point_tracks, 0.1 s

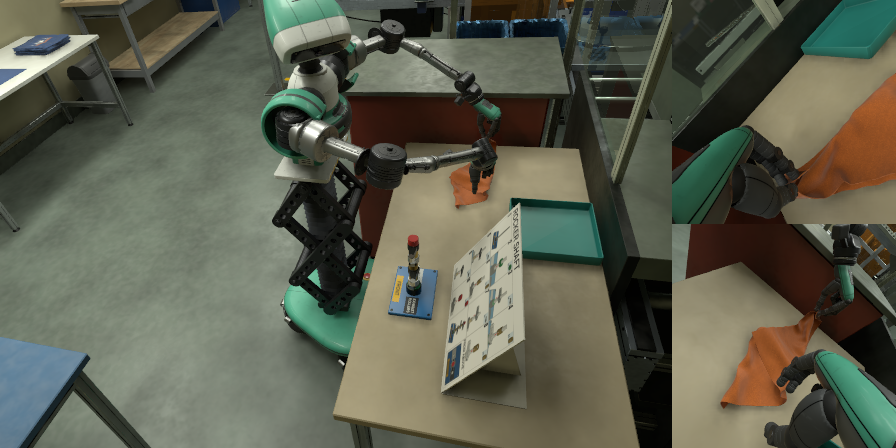R 457 -130 1538, 12 75 65, 24 -66 71, 44, tips 15 17 124, 24 77 125, 6 77 125, -10 40 66, -21 40 59. L 572 -334 1764, 13 75 65, -84 -27 48, 0, tips 15 -35 124, 25 -50 125, 6 -50 126, -10 -43 56, -22 -42 51. Base. Camera 1922, -12 -74 -66
0: (477.0, 152.8, 1.459)
1: (473.7, 189.5, 1.515)
2: (474.3, 177.8, 1.560)
3: (0.015, 0.017, 0.124)
4: (0.024, 0.077, 0.125)
5: (0.006, 0.077, 0.125)
6: (-0.010, 0.040, 0.066)
7: (-0.021, 0.040, 0.059)
10: (489.3, 105.4, 1.686)
11: (483.9, 133.9, 1.769)
12: (489.1, 134.9, 1.759)
13: (0.015, -0.035, 0.124)
14: (0.025, -0.050, 0.125)
15: (0.006, -0.050, 0.126)
16: (-0.010, -0.043, 0.056)
17: (-0.022, -0.042, 0.051)
base: (0.000, 0.000, 0.000)

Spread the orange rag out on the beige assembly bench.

0: (477.0, 152.8, 1.459)
1: (473.7, 189.6, 1.515)
2: (474.3, 177.8, 1.560)
3: (0.015, 0.018, 0.124)
4: (0.024, 0.076, 0.125)
6: (-0.010, 0.040, 0.065)
7: (-0.021, 0.040, 0.060)
10: (489.5, 105.4, 1.685)
11: (483.9, 133.9, 1.769)
12: (489.1, 134.9, 1.759)
13: (0.017, -0.054, 0.118)
14: (0.022, -0.041, 0.121)
15: (0.006, -0.040, 0.121)
17: (-0.021, -0.041, 0.051)
